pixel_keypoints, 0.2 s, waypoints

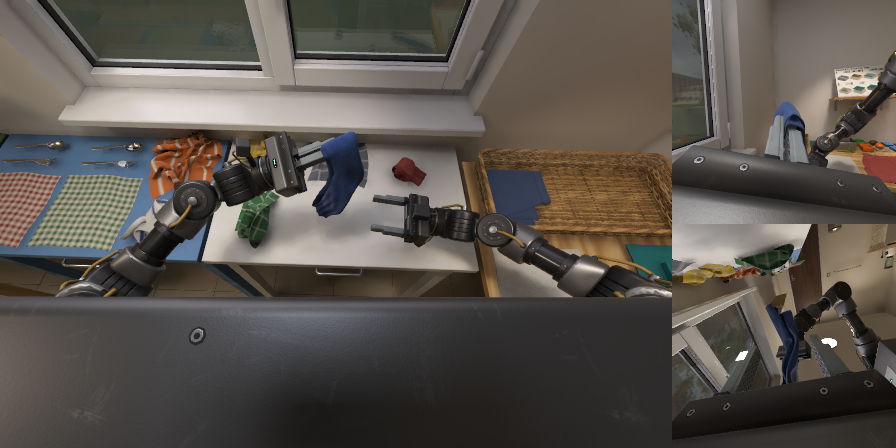R 99 -26 655, -99 -15 -3, -12 89 -44, 70. L -8 -142 503, 93 -30 -24, 26 95 -19, 4. Base. Head 0 64. Camera 1538, 0 -43 -90

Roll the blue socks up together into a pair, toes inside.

L438418500496395499493374501 B500500500
